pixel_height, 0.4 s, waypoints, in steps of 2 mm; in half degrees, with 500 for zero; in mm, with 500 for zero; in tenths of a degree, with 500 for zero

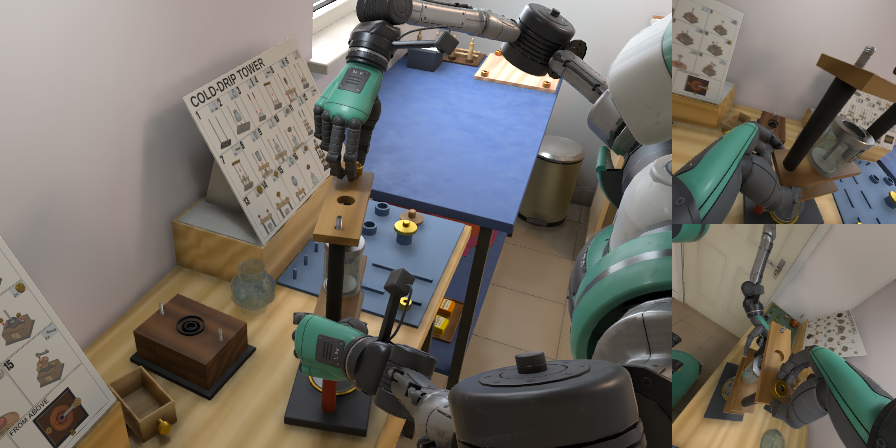R 43 407 771, 0 100 1, -44 1 -90, 29, tips 15 25 124, 24 69 125, 6 69 125, -10 40 66, -22 40 59. L 20 581 632, 13 53 84, 99 0 -16, 35, tips 15 -12 124, 15 -78 125, 6 -45 62, -10 -43 56, -22 -42 51. Base. Camera 1565, 2 55 83, 100 -4 0

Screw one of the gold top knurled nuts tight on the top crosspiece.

R351165579500409500501t500500500i500500500m500499500r500500499l500500501 L330321491500500500485t502467493i504532491m500500500r500501500l500500500 B500500500
